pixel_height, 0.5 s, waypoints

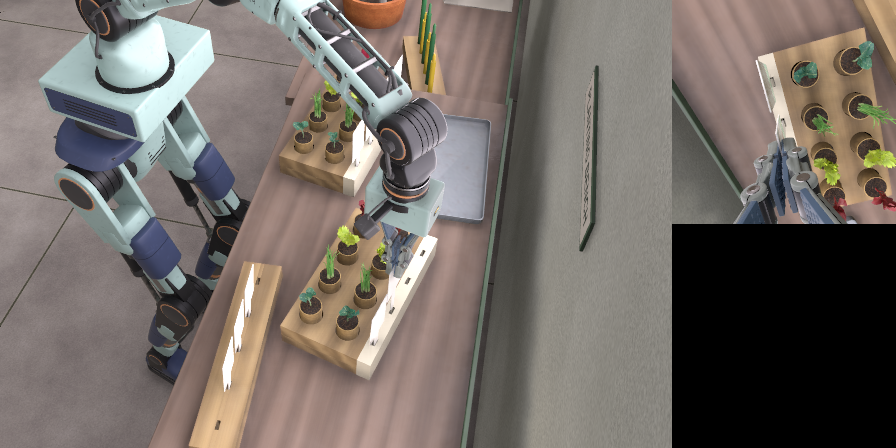R 95 906 660, 0 100 0, -90 0 45, 0. Camera 1091, 0 77 63, 100 0 0

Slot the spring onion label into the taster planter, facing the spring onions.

R396276151501499501499
